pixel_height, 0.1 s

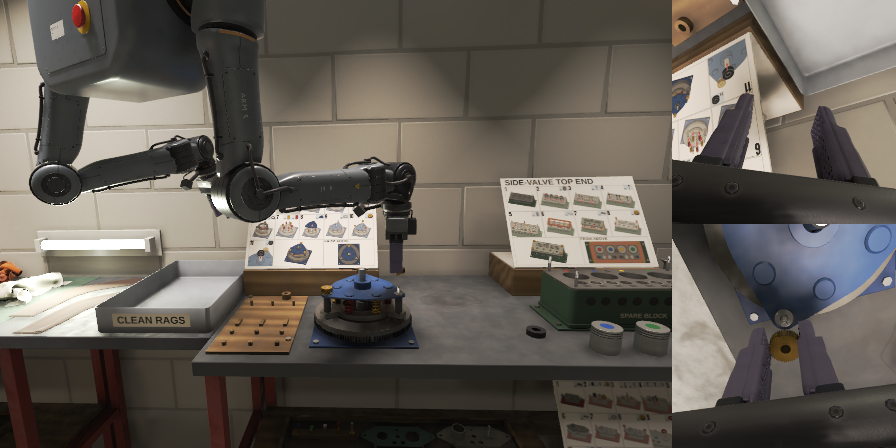R 137 254 841, 0 100 0, 14 0 99, 27. L -356 160 1141, 22 95 24, -75 0 66, 52. Base. Camera 419, 0 18 98, 100 2 0

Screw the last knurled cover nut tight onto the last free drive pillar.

R395272146500500500473 L223212259 B500500500
